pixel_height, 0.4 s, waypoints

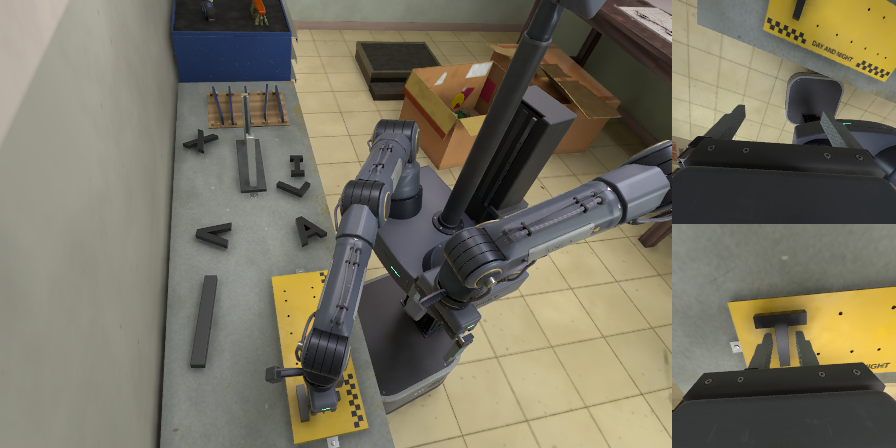R 52 879 283, -1 100 1, -21 -1 98, 33. L 252 679 351, 0 100 0, -46 0 89, 110. Base. Camera 919, 8 75 65, 99 -11 0

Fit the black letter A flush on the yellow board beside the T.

R314356090500494499540 L430326240500500500500 B500500500
